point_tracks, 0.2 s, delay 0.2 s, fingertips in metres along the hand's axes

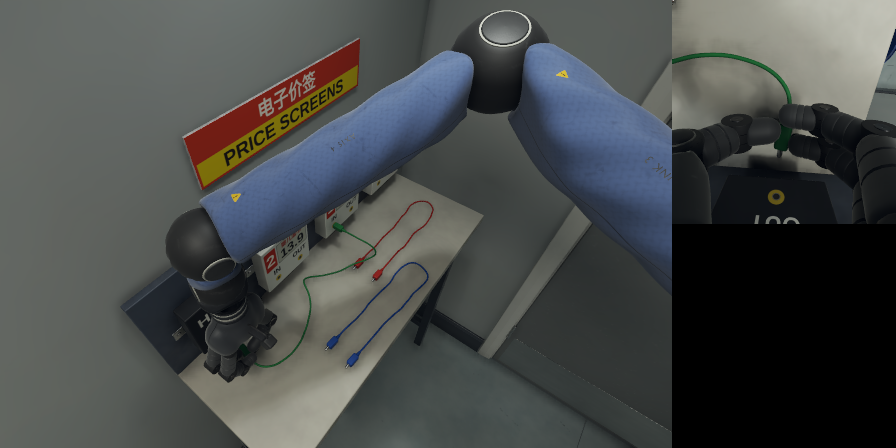R -169 252 742, 0 66 75, -59 60 -54, 2, tips 0 -14 159, 15 5 159, -15 15 161. Camera 1597, 0 -67 -75
0: (236.1, 324.1, 0.653)
1: (251.8, 348.5, 0.748)
2: (243.8, 357.2, 0.737)
3 thumb: (0.000, -0.014, 0.159)
4 index: (0.015, 0.005, 0.159)
5 middle: (-0.015, 0.015, 0.161)

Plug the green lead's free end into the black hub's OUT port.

0: (242.4, 336.9, 0.682)
1: (256.7, 359.2, 0.777)
2: (249.5, 367.0, 0.766)
3 thumb: (0.000, -0.011, 0.157)
4 index: (0.015, 0.005, 0.158)
5 middle: (-0.015, 0.009, 0.158)
